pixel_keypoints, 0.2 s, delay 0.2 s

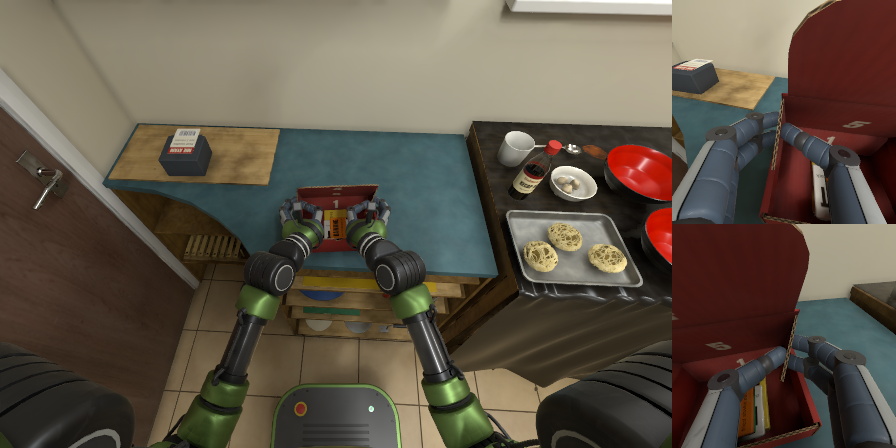R 82 -49 781, 14 -61 78, 99 8 -11, 0, tips 0 -5 141, 12 14 145, -12 8 144. L -90 -49 779, -15 -61 78, 99 -10 11, 0, tips 0 3 140, 12 -11 145, -12 -11 145. Base. Head 0 57. Camera 778, 0 -54 -84

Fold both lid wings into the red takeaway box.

R528539528527493526535494526t500513493i500481493m500493497 L468542530468494527460495528t500490495i500515494m500513494 B500500500
